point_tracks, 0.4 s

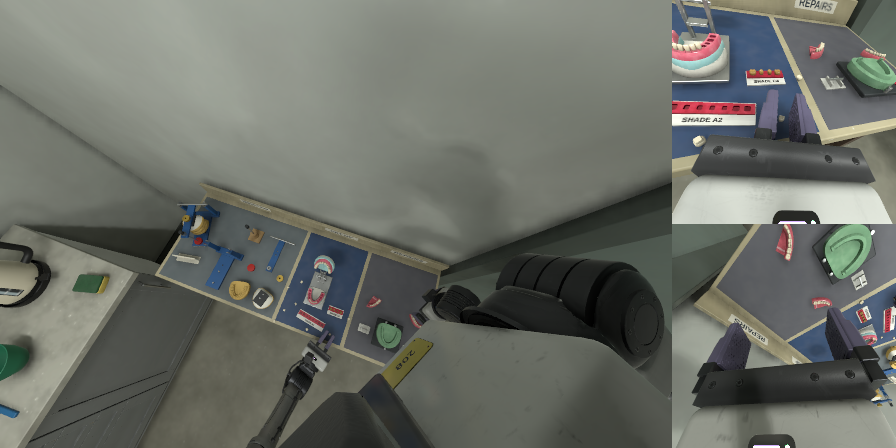R 289 255 693, 0 35 94, -76 61 -23, 94. L -27 420 838, 58 -69 44, 81 55 -21, 17. Base. Camera 961, 0 -35 -94
0: (446.5, 305.0, 0.581)
1: (440.5, 292.9, 0.706)
2: (416.0, 318.4, 0.680)
10: (307.5, 366.3, 0.785)
11: (331.8, 338.5, 0.834)
12: (323.7, 332.0, 0.842)
base: (0.000, 0.000, 0.000)

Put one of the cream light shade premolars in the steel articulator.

0: (446.6, 304.9, 0.581)
1: (440.6, 292.9, 0.706)
2: (416.0, 318.3, 0.680)
10: (312.3, 360.4, 0.737)
11: (333.3, 336.2, 0.832)
12: (325.2, 329.7, 0.840)
